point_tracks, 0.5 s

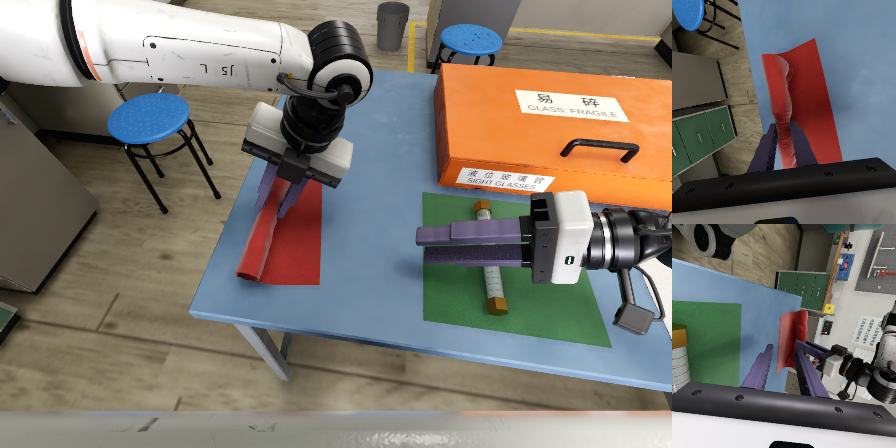R 128 30 427, -88 7 47, -42 -57 -71, 39. L -104 -31 508, -40 47 78, 90 34 26, 25. Base. Head 0 55. Camera 458, 0 -57 -82
0: (532.3, 241.6, 0.371)
1: (433.1, 255.7, 0.448)
2: (424.1, 233.1, 0.406)
10: (293.3, 156.6, 0.414)
11: (284.3, 208.9, 0.514)
12: (257.7, 199.0, 0.502)
base: (0.000, 0.000, 0.000)
head: (-0.001, 0.959)

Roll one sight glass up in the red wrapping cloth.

0: (531.9, 241.5, 0.371)
1: (432.9, 255.6, 0.449)
2: (423.8, 233.0, 0.406)
10: (287.1, 162.6, 0.427)
11: (278.0, 212.3, 0.525)
12: (256.3, 204.4, 0.516)
